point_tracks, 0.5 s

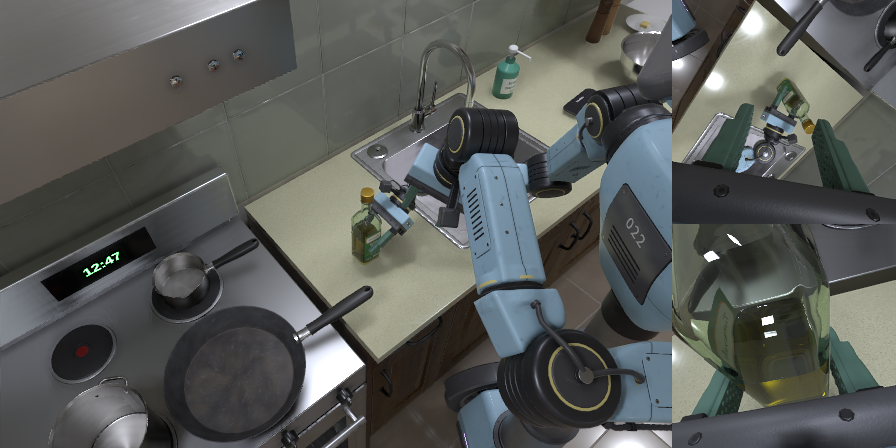R 74 42 1270, -69 72 6, -58 -61 54, 61. L 146 -23 812, -18 43 89, -87 -49 6, 53. Camera 1111, -4 -63 -77
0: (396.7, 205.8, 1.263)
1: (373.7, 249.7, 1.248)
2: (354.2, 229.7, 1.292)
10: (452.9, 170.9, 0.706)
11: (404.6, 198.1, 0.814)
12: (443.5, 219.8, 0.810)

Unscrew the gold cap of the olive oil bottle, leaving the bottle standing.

0: (373.4, 190.3, 1.317)
1: (340.9, 224.4, 1.321)
2: (332.5, 205.6, 1.365)
10: (447.4, 170.1, 0.648)
11: (387.5, 181.7, 0.754)
12: (422.1, 213.7, 0.760)
